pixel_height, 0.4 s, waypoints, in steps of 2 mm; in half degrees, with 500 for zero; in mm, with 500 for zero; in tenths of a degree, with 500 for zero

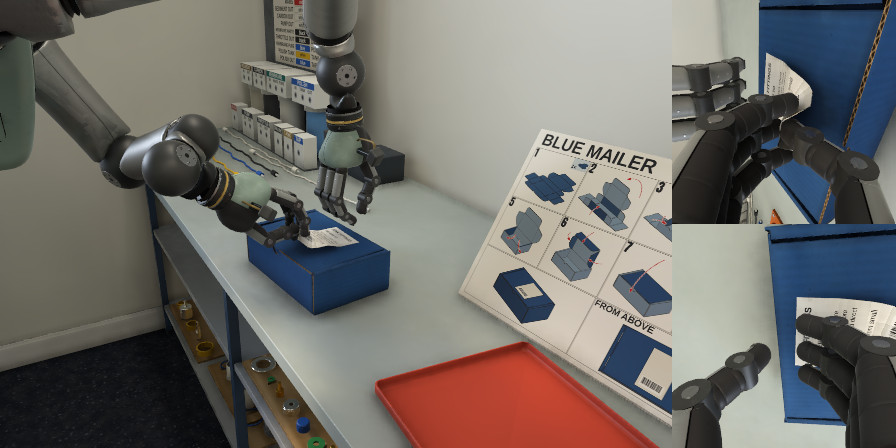R 28 341 886, 9 99 6, -81 11 -57, 20, tips 0 -20 145, 23 18 146, 0 18 147, -23 18 147. L -68 350 829, 67 57 47, -47 82 -32, 0, tips 0 5 144, 23 1 144, 0 -7 147, -23 3 144. Base. Camera 1265, 0 39 92, 100 0 0

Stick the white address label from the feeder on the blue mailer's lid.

R352208462500500500501t500499500i500501500m500500501r500500499 L293228455500500500500t500494497i500499500m500516492r500500500
